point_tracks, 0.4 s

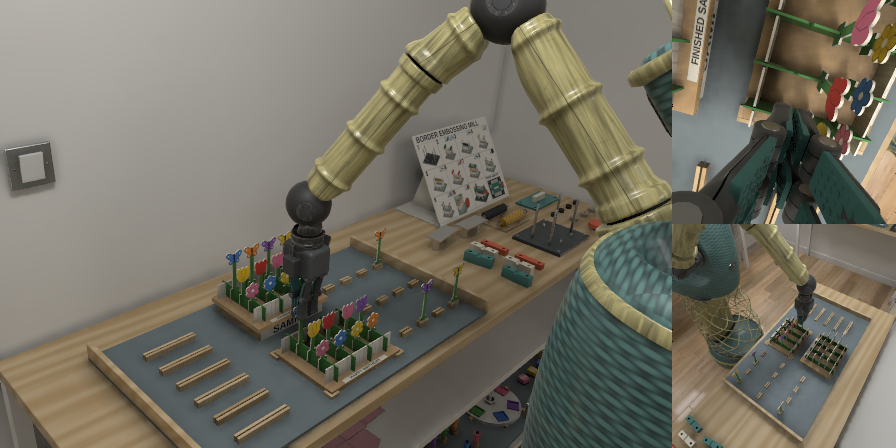R -64 170 1269, -5 90 42, 71 33 -62, 2. Base. Camera 833, 5 -91 -42
0: (305.7, 254.5, 1.218)
1: (300.1, 304.3, 1.276)
2: (307.4, 308.8, 1.262)
base: (0.000, 0.000, 0.000)

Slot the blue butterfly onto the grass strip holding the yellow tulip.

0: (305.7, 254.7, 1.219)
1: (297.6, 302.9, 1.281)
2: (309.9, 310.5, 1.258)
